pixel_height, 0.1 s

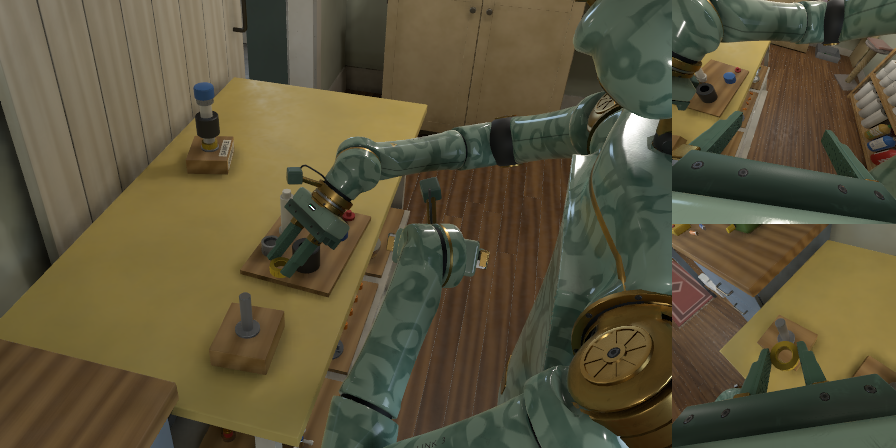R -79 735 869, -60 70 -39, -55 0 84, 36. L 166 634 786, 21 58 79, 97 0 -26, 110. Base. Camera 894, 1 60 80, 100 -2 0

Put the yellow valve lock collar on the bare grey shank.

R281264159500499500465 L438248260 B500500500
